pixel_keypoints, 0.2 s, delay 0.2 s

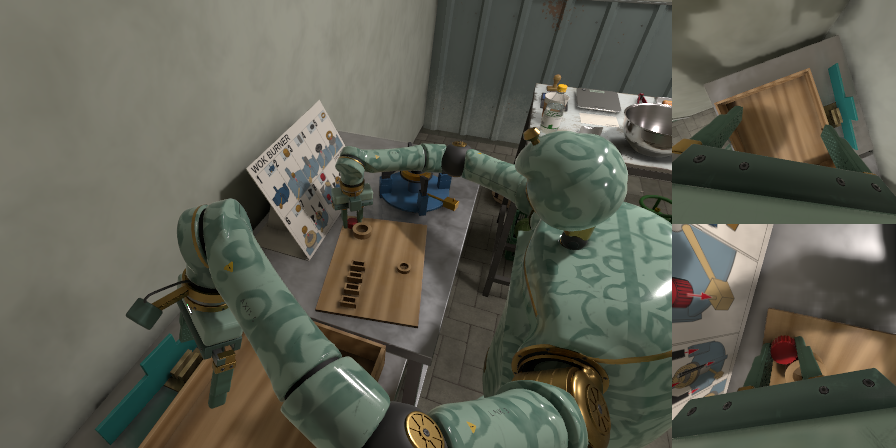R 48 -5 1225, 3 76 65, 98 -15 14, 32. L -185 192 565, -24 85 46, -56 -51 65, 110. Base. Camera 815, -3 -76 -65

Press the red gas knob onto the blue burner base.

R516440491513490494519488489 L374606500 B500500500
